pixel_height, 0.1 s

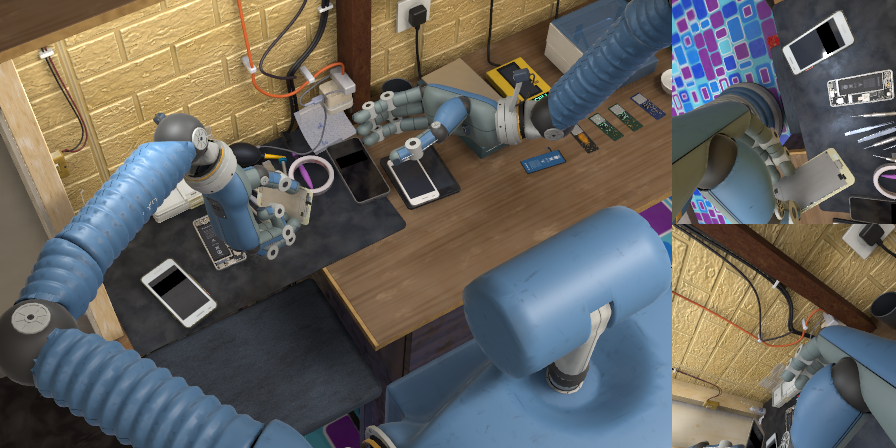R 59 1366 1182, -88 10 -46, -42 31 85, 123, tips 27 1 198, 37 149 200, 7 149 200, -22 150 194. L -120 1400 1051, 67 54 51, 16 -78 61, 39, tips 26 -42 198, 42 -106 199, 12 -109 200, -19 -68 91. Camera 1626, -2 81 58, 100 2 0

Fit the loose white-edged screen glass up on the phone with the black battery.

R360140263490485506500t500500500m500499500r500500500 L297192247511495481485t501491498i500503499m500507498r500501500
